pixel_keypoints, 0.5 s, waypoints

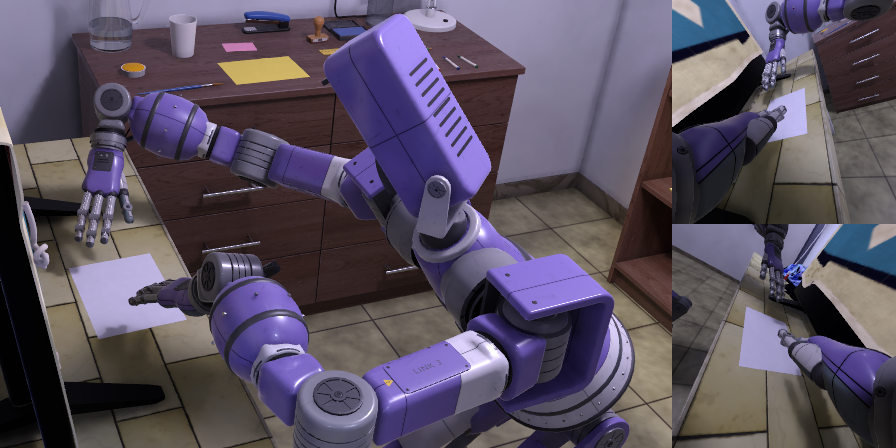R -415 2 1683, -9 89 45, -1 45 -89, 31, tips 61 101 76, 26 141 100, 4 153 102, -18 143 99. L -228 171 1438, -8 78 62, 75 46 -48, 28, tips 55 -104 75, 26 -142 99, 5 -153 102, -18 -145 97. Camera 1766, 9 -85 -53

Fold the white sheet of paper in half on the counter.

R277451509281529507276547510t495503499i500502497m500500500r500502498 L352609524364703522343678523t500500500i500499498m500500500r500501500
